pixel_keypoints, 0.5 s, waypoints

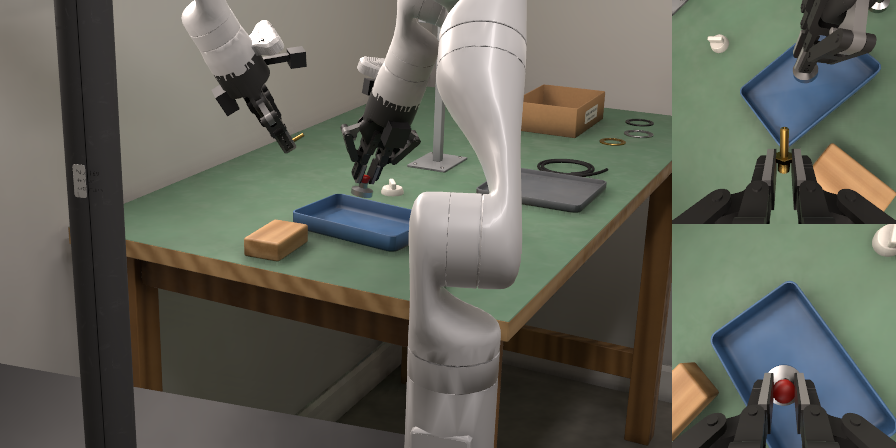R 50 -88 1759, -29 74 60, 92 5 38, 16. L -83 -137 1722, 45 71 55, 26 48 -84, 12. Camera 591, 1 -95 -32

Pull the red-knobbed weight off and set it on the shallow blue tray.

R543344502524437506536436502 L407276500446371503444362497
